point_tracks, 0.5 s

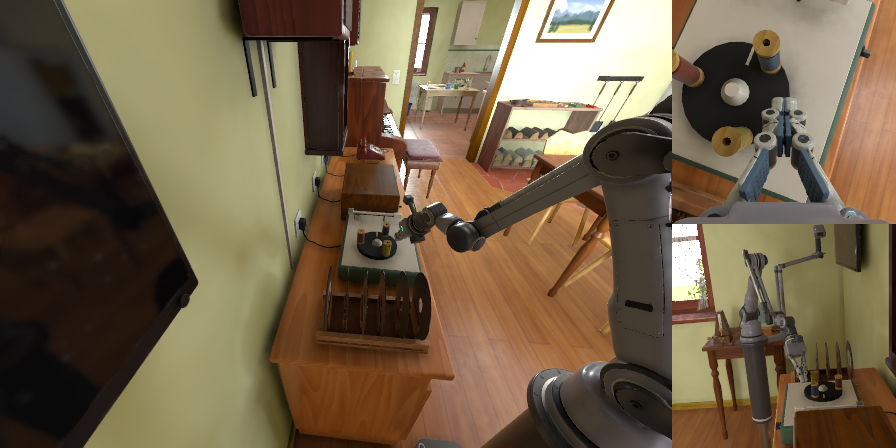R 218 44 845, -13 29 95, 98 -11 17, 0. Camera 663, 0 -81 -58
0: (413.5, 225.9, 0.731)
1: (395.6, 236.1, 0.843)
2: (401.0, 235.4, 0.847)

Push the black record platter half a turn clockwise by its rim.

0: (412.8, 227.2, 0.734)
1: (395.0, 237.2, 0.846)
2: (400.5, 236.5, 0.849)
